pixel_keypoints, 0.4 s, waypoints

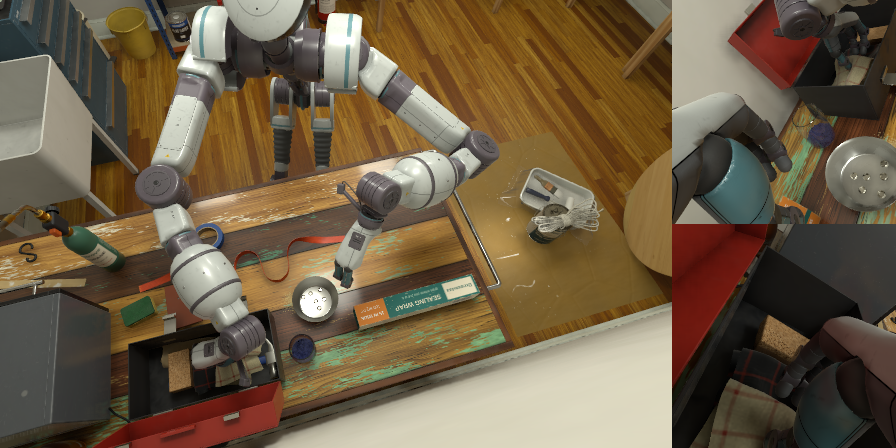R -339 398 1053, -1 44 90, -100 7 -5, 37, tips 21 29 153, 30 87 155, 6 87 155. L 37 120 1003, 2 50 87, 42 -79 45, 39, tips 21 -28 153, 30 -88 154, 6 -88 155. Base. Camera 1192, 0 -44 -90

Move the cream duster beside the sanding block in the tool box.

R371695499392700499375703499t500505500i500494500m500494500 L513535500516552498509574502t500500500 B500500500
